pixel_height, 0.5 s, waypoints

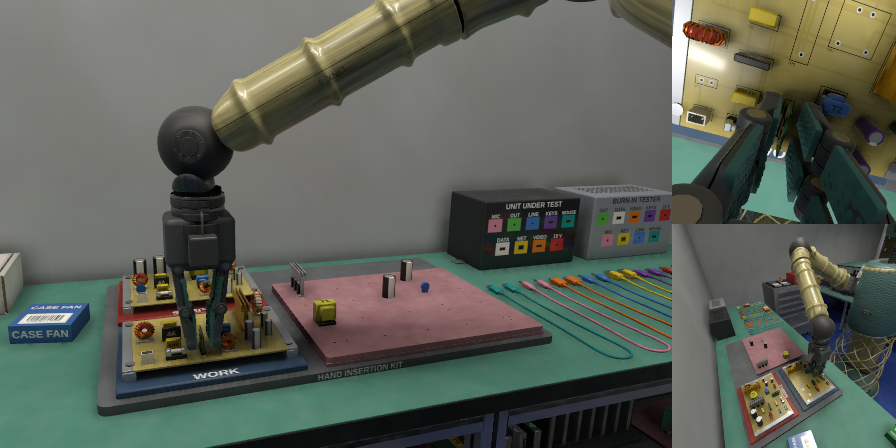R -162 291 645, 0 100 -1, 94 0 35, 16. Camera 359, 1 23 97, 100 -3 0

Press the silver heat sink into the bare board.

R200314084500500500497
